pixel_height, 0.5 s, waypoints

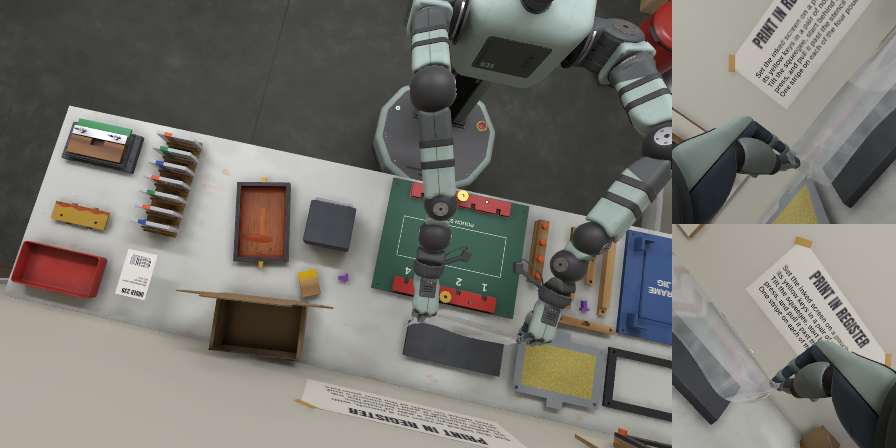R 205 955 -57, -6 87 -49, -11 -49 -86, 0, tips 5 41 103, 16 35 103, 5 38 55, -9 35 47. L 431 958 -108, -15 87 -47, 27 50 82, 0, tips 13 -34 106, 14 -44 106, 6 -38 53, -8 -35 48. Base. Camera 1097, 1 99 16, 100 -1 0

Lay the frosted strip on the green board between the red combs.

R418269147500500500500t508509497i501493496m500499499r500500500 L516291143501499500501t502483494i503516493m500499500r500499499 B500500500
